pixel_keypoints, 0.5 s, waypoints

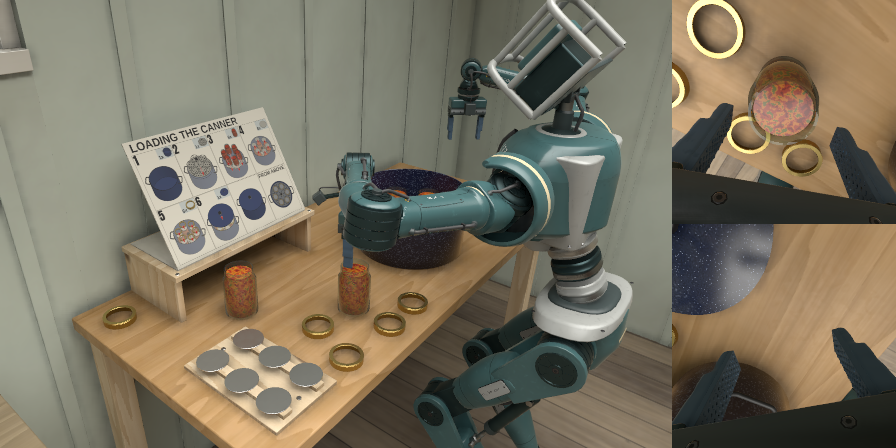R 414 -287 1722, 0 89 45, 100 -1 3, 80. L 43 66 1222, -1 89 45, 35 -41 84, 84. Base. Camera 765, 1 -89 -45

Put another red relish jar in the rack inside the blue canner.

R630311500 L519494515 B500500500
